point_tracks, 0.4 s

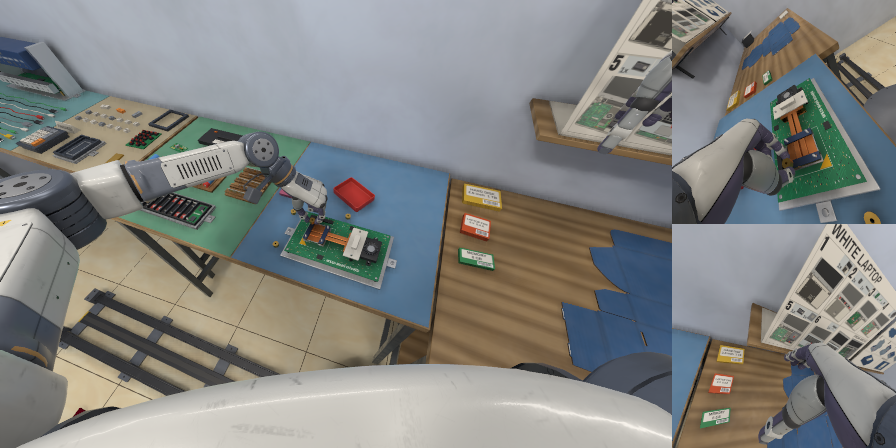R 416 -141 359, 0 59 81, 73 -55 40, 96, tips 15 -12 123, 21 106 124, 4 106 125, -13 107 122, -28 104 102. L -63 -12 644, -1 59 81, -99 -12 8, 3, tips 14 -34 124, 16 -59 125, 7 -44 64, -10 -43 57, -22 -42 52. Base. Head -5 54. Camera 574, 0 -59 -81
0: (723.9, 25.6, 0.262)
1: (607.7, 143.7, 0.336)
2: (628.3, 112.4, 0.383)
3: (0.015, -0.012, 0.123)
4: (0.021, 0.106, 0.124)
5: (0.004, 0.106, 0.125)
6: (-0.013, 0.107, 0.122)
7: (-0.028, 0.104, 0.102)
10: (307.5, 186.0, 0.548)
11: (307.0, 218.0, 0.645)
12: (315.4, 219.1, 0.644)
13: (0.014, -0.034, 0.124)
14: (0.016, -0.059, 0.125)
15: (0.007, -0.044, 0.064)
16: (-0.010, -0.043, 0.057)
17: (-0.022, -0.042, 0.052)
base: (0.000, 0.000, 0.000)
head: (-0.089, 0.941)

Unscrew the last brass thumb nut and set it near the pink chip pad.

0: (723.4, 25.7, 0.263)
1: (607.5, 143.7, 0.336)
2: (628.2, 112.4, 0.383)
10: (306.8, 186.0, 0.548)
11: (307.3, 219.8, 0.642)
12: (314.2, 217.0, 0.647)
13: (0.016, -0.043, 0.122)
14: (0.018, -0.049, 0.122)
15: (0.007, -0.045, 0.063)
17: (-0.021, -0.042, 0.052)
base: (0.000, 0.000, 0.001)
